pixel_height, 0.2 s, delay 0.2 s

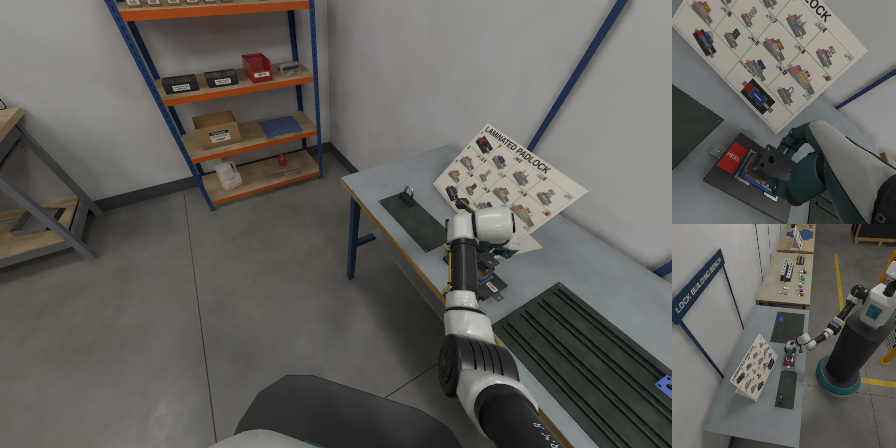R 437 599 440, 0 100 0, 89 0 45, 35, tips 15 22 124, 24 71 125, 6 72 125, -11 43 56, -22 42 51. Base. Camera 691, 0 73 69, 100 0 0

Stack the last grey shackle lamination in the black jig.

R483255087499500499485t502520495i499489497m500489496r500500500l500500500 B500500500
